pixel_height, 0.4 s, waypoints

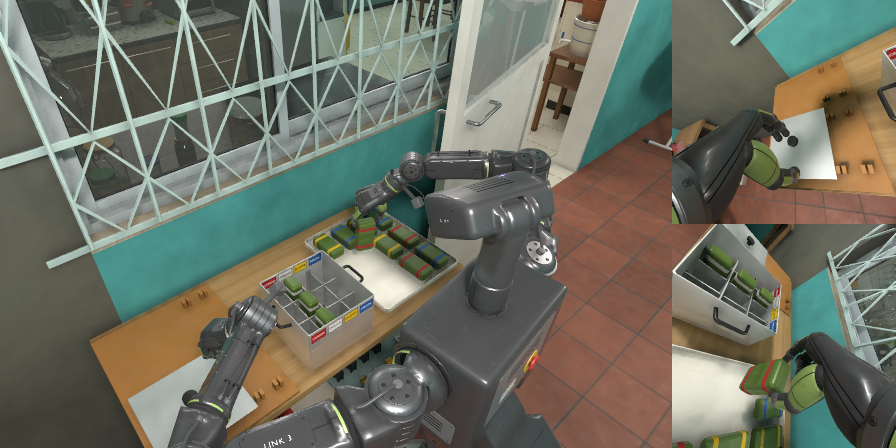R 83 865 1096, -11 96 25, -95 -3 -31, 33, tips 15 14 124, 15 79 125, 6 46 63, -10 43 56, -22 42 51. L -239 870 639, -1 100 1, 88 1 -47, 50, tips 15 -14 124, 24 -79 125, 7 -79 125, -10 -40 66, -22 -39 60. Base. Camera 1089, 0 62 78, 100 1 0

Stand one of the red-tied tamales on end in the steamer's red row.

R349217266498537503485t501509499i501491499m500499501r500499500l500500500 L228353218500500500499t500500500i500500500m500500500r500500500l501500499 B500500500
